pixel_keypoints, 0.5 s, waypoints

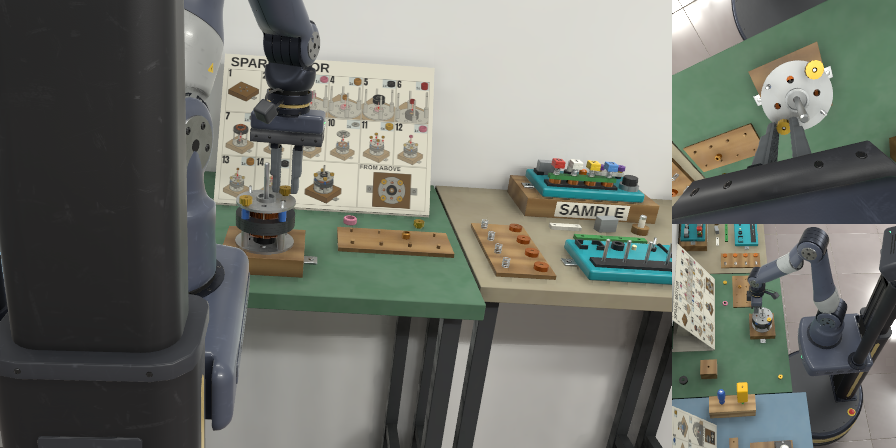R -81 -64 1098, -7 92 39, -100 -9 3, 18. Base. Camera 491, 7 -92 -38

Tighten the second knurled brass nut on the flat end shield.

R452330500466442499433438500
